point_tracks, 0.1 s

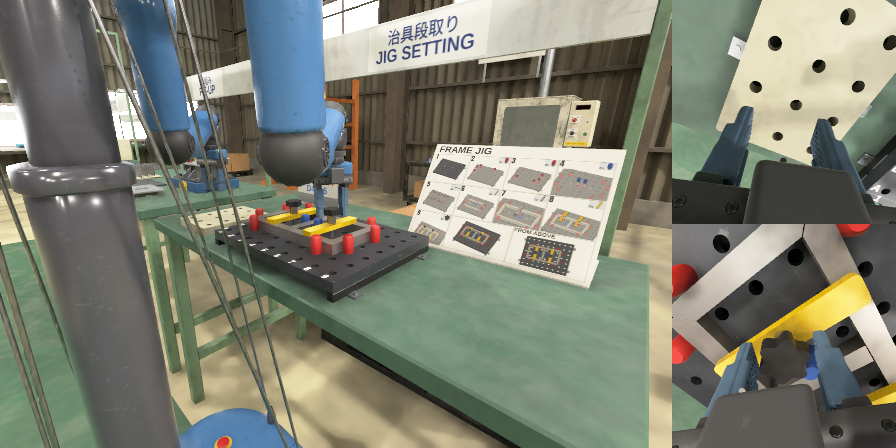R -12 -30 791, 0 96 29, -93 11 -35, 51. L -408 -126 1062, 0 96 28, 88 13 -45, 54. Base. Camera 306, 0 -96 -29
0: (329.9, 162.5, 0.757)
1: (343.4, 209.6, 0.804)
2: (316.9, 212.2, 0.779)
10: (209.9, 149.2, 1.028)
11: (221.9, 186.6, 1.045)
12: (206.3, 184.8, 1.078)
base: (0.000, 0.000, 0.000)

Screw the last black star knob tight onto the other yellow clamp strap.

0: (330.1, 162.6, 0.757)
1: (340.1, 208.4, 0.816)
2: (320.1, 213.6, 0.767)
10: (209.9, 149.1, 1.028)
11: (221.9, 186.5, 1.045)
12: (206.3, 184.8, 1.078)
